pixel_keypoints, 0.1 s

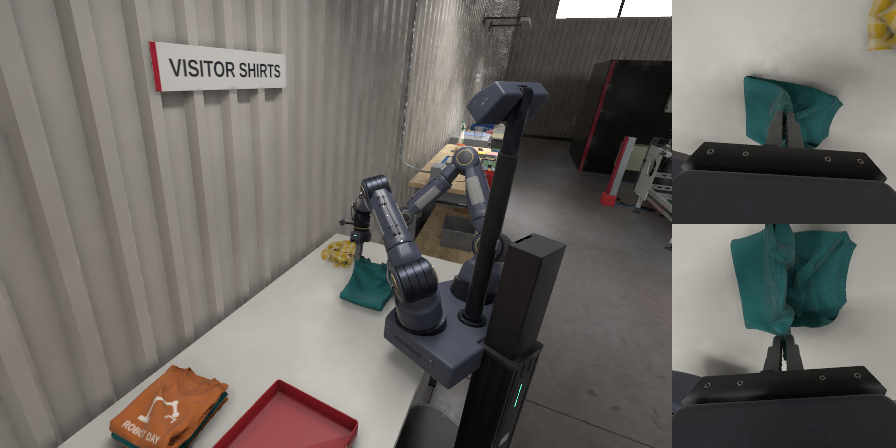R 231 180 1505, -20 95 24, 45 -13 88, 6. L 97 145 1571, -8 98 18, 45 -13 89, 4. Base. Camera 889, 4 -92 -39

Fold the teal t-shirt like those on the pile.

R562525515554566514555565506 L526511514523550506522551514
